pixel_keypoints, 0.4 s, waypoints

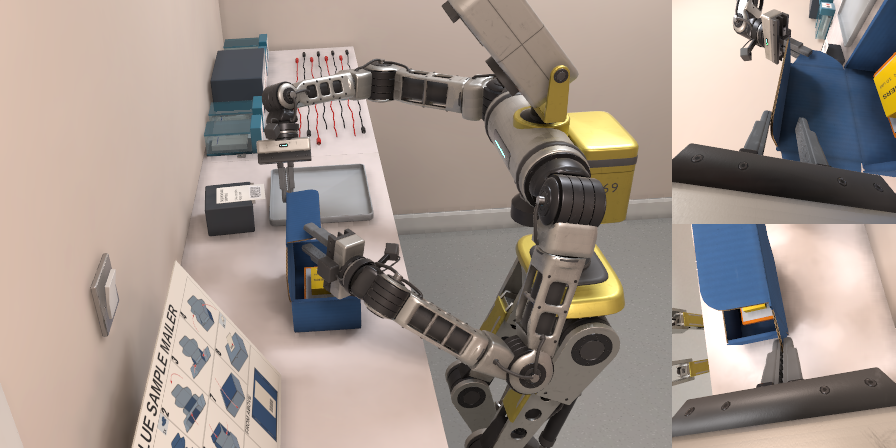R -101 -57 1605, 8 100 2, -100 8 -2, 2. L -47 28 1406, -63 -45 64, -9 86 51, 34. Base. Camera 1823, -4 -85 -52

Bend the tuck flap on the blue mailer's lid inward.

R447373500455458500447459500 L534561446493553457485520460 B500500500
